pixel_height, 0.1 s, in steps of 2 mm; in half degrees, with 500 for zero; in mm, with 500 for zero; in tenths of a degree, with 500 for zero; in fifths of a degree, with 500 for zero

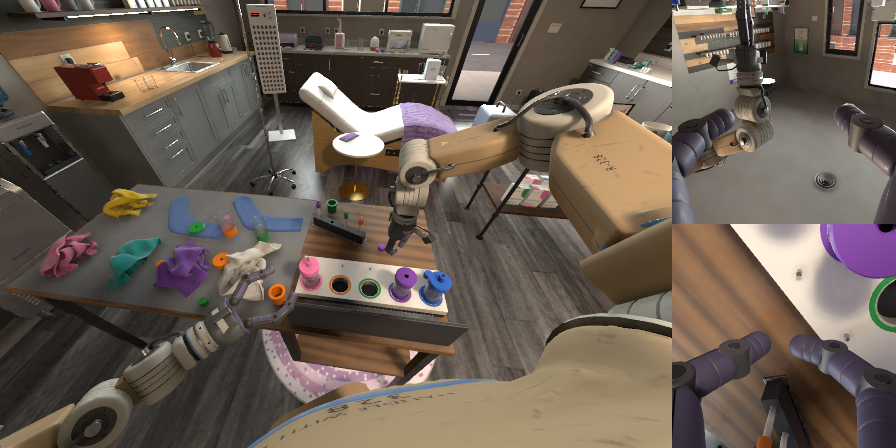R 191 530 424, 10 99 11, -75 15 -65, 12, tips 0 -17 142, 0 11 142. L -116 435 246, 73 0 68, -68 0 73, 69, tips 0 43 146, 0 -42 147. Base. Head -22 46. Camera 1516, 1 71 70, 100 -1 0

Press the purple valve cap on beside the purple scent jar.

R393244486499455492525t500490504i500515505 L279283540500500500501t500500500i500499500 B500500500
